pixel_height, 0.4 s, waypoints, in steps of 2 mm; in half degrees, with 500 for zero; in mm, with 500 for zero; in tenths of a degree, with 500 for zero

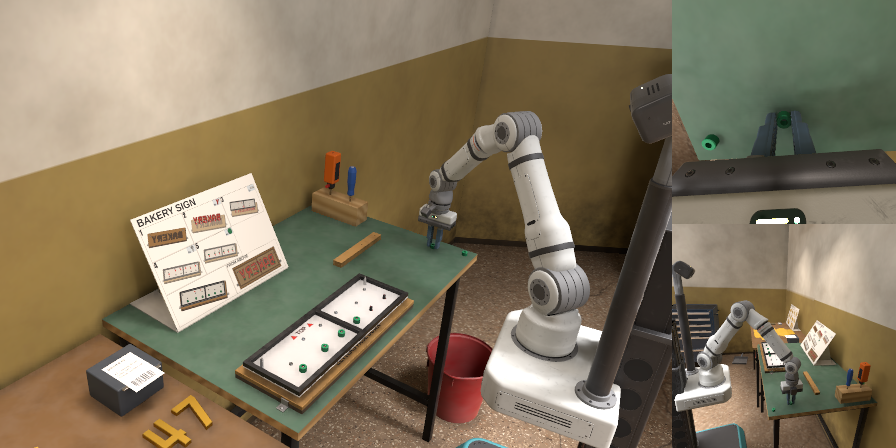R 370 921 1719, 0 100 0, -84 0 54, 17. Base. Camera 1762, 3 45 89, 100 -6 0

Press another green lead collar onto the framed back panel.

R426238443500500500491 B500500500
